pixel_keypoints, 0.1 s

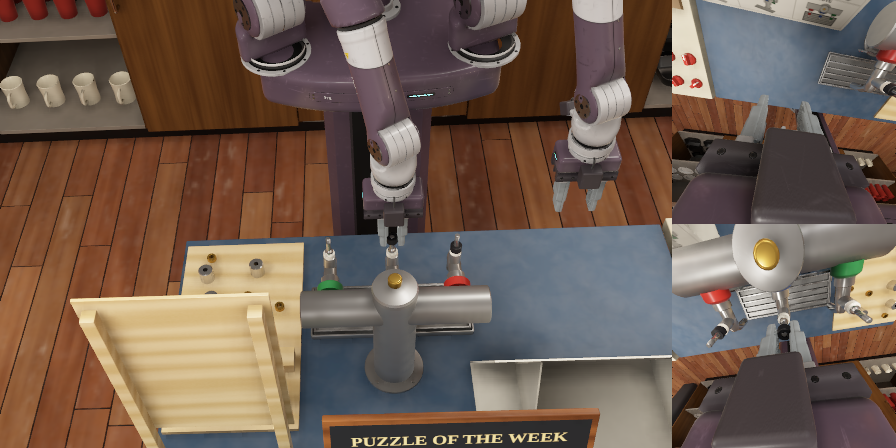R 95 20 1346, 4 64 77, -100 3 3, 19. L 399 -39 1326, 5 64 77, -100 2 5, 44. Base. Camera 1326, -5 -64 -76

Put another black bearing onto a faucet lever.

R556448503560518503548519502 L750388500 B500500500
